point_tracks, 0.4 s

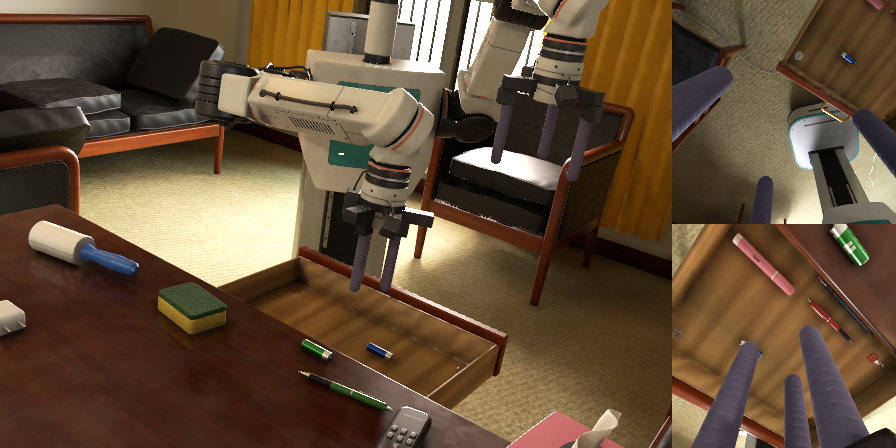R 47 86 1104, -17 94 29, -60 14 -79, 43. L 311 -98 1114, -12 93 36, -99 -7 -15, 116. Camera 1333, 12 -93 -36
0: (380.6, 205.2, 1.069)
1: (377.0, 275.5, 1.129)
2: (353.7, 283.6, 1.079)
10: (554.4, 82.0, 1.071)
11: (494.5, 155.6, 1.104)
12: (577.5, 163.1, 1.125)

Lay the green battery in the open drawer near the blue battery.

0: (357.5, 210.5, 1.001)
1: (353.5, 286.6, 1.058)
2: (325.8, 294.2, 1.004)
10: (554.4, 82.0, 1.071)
11: (494.4, 155.5, 1.104)
12: (577.5, 163.0, 1.125)
